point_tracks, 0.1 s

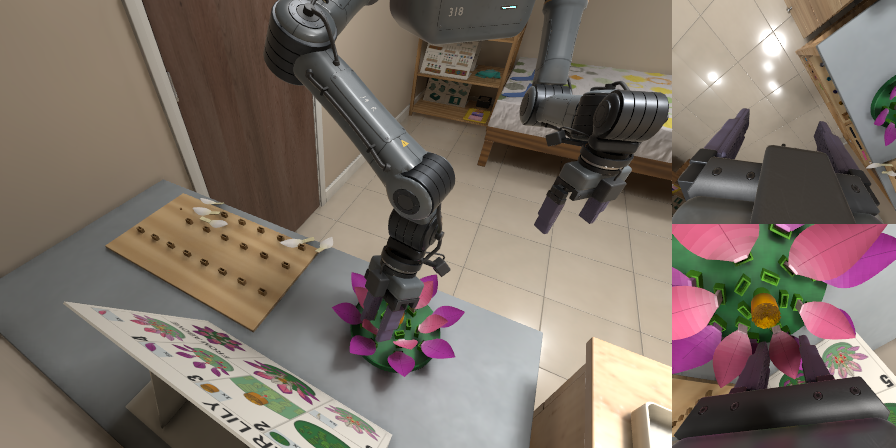R 75 185 610, -25 89 38, 46 46 -76, 42. L 444 -8 637, 2 74 67, -97 19 -18, 94. Base. Camera 1421, -2 -74 -67
0: (396.3, 268.8, 0.564)
1: (366.5, 312.1, 0.633)
2: (385.2, 335.2, 0.586)
10: (597.3, 165.3, 0.556)
11: (539.9, 224.2, 0.627)
12: (589.6, 213.3, 0.647)
base: (0.000, 0.000, 0.000)

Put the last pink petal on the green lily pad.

0: (396.3, 268.7, 0.564)
1: (364.5, 309.5, 0.639)
2: (387.6, 338.2, 0.580)
10: (597.3, 165.3, 0.556)
11: (540.0, 224.3, 0.626)
12: (589.6, 213.3, 0.647)
